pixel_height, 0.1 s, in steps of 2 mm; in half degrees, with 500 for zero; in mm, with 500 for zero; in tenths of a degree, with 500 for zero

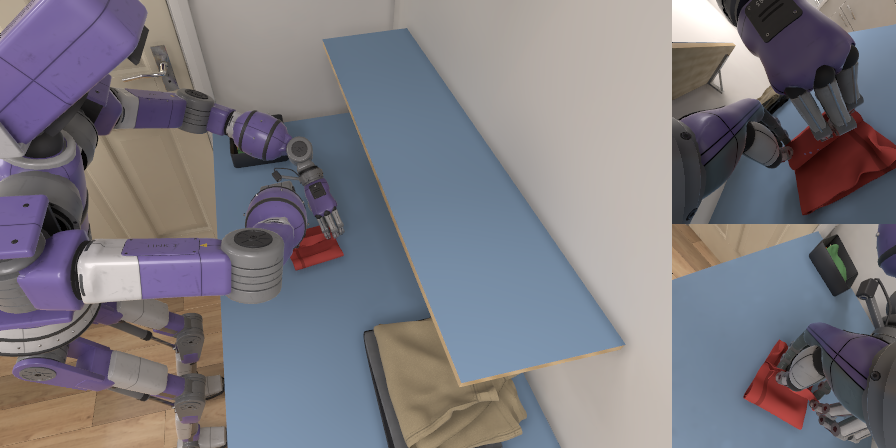R -131 890 695, 28 94 -21, -30 29 91, 3, tips 15 42 123, 20 56 123, 4 65 125, -13 68 122. L -45 892 730, 27 94 -23, -30 31 90, 3, tips 18 -43 122, 21 -58 125, 4 -65 125, -12 -68 122. Base. Camera 1700, -2 76 65, 100 3 0

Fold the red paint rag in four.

R294241404499499500497t506517492i500485493m500500500r500499500 L327230403499500500497t501491497i499514494m500500500 B500500500
